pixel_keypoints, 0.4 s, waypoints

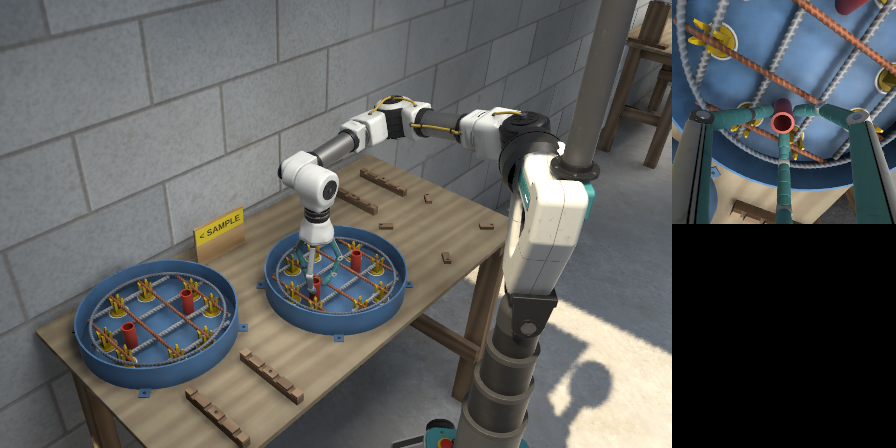R -51 150 1555, -4 82 57, 74 41 -54, 30, tips 0 -22 199, 18 10 199, -18 10 199. Base. Camera 1073, 4 -82 -57

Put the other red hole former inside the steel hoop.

R480530500470579502488595497t500494500i506504500m495503500 B500500500
